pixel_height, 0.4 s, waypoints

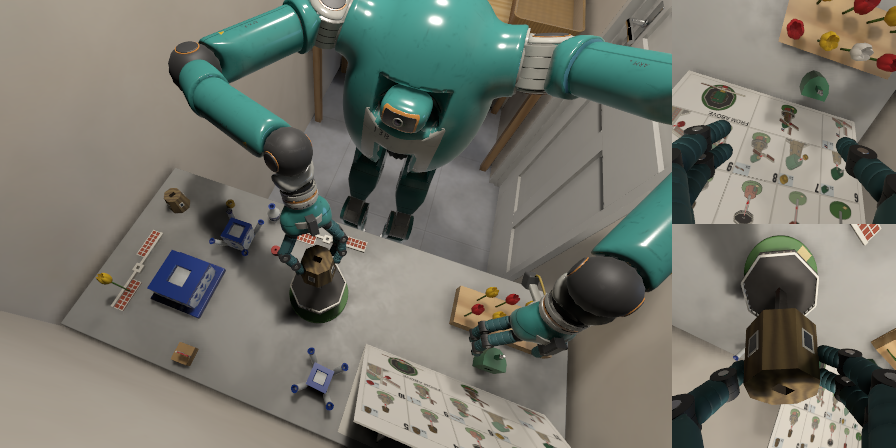R -17 597 227, 18 91 -38, 91 0 42, 56, tips 0 -38 145, 12 36 146, -12 34 147. L 322 603 69, -5 98 -19, 99 3 -10, 94, tips 0 56 145, 12 -55 147, -12 -55 147. Base. Camera 832, 3 89 46, 100 -3 0

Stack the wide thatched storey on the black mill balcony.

R317272164500500500485t500517497i500487498m500487498 L507347229500500500501t500500500i500500500m500500500 B500500500
